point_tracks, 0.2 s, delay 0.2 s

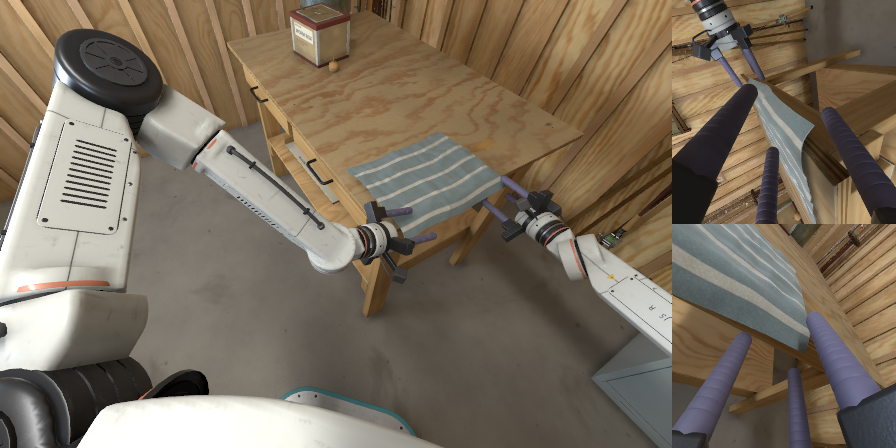R 436 -82 780, -29 -62 73, -7 -74 -66, 70. L 183 15 684, 79 -13 60, -35 71 61, 80. Camera 1368, 0 -59 -80
0: (534.3, 219.9, 0.693)
1: (493.9, 205.4, 0.810)
2: (504.1, 177.9, 0.750)
10: (377.1, 237.6, 0.613)
11: (402.7, 243.7, 0.715)
12: (424.9, 213.9, 0.654)

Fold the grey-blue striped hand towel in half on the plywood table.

0: (529.1, 213.3, 0.699)
1: (491.6, 195.1, 0.806)
2: (498.1, 177.0, 0.766)
10: (373.9, 232.5, 0.619)
11: (403.9, 233.7, 0.709)
12: (416.7, 216.0, 0.673)
